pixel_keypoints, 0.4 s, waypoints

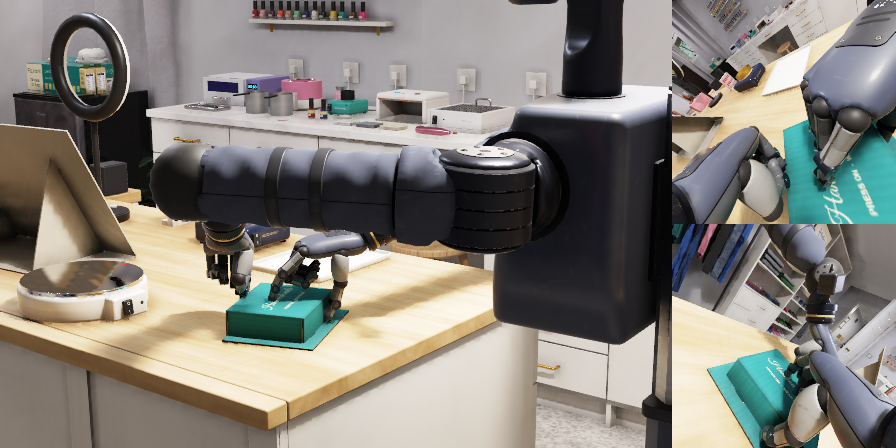R -53 120 1675, -38 92 12, -91 -33 -26, 51, tips 15 1 124, 15 91 126, 6 43 74, -10 41 66, -22 39 60. L -147 121 1709, 1 97 23, 0 23 -97, 0, tips 21 -44 80, 17 -46 124, 6 -43 74, -10 -40 66, -22 -39 60. Base. Camera 538, -2 -97 -23

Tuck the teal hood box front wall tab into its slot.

R486512500479628501445615503t493520500i500500500m500500500r500500500l500501500 L407507501409622500410616500t500500500i501504498m500500499r500500500l500500500
